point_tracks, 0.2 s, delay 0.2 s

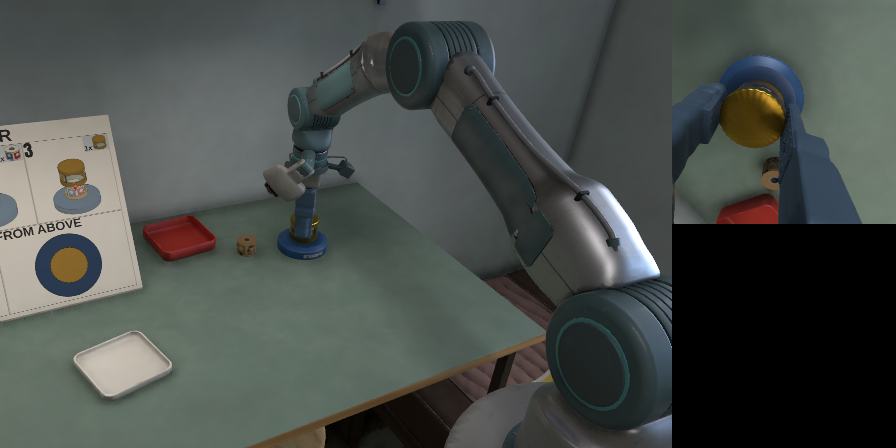R -63 12 1296, -10 86 49, -7 49 -87, 55. Base. Camera 1553, 11 -86 -50
0: (307.3, 173.2, 1.237)
1: (304.2, 220.0, 1.329)
2: (299.9, 239.2, 1.264)
base: (0.000, 0.000, 0.000)

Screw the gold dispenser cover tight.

0: (304.6, 173.6, 1.239)
1: (303.6, 222.0, 1.325)
2: (295.2, 238.0, 1.269)
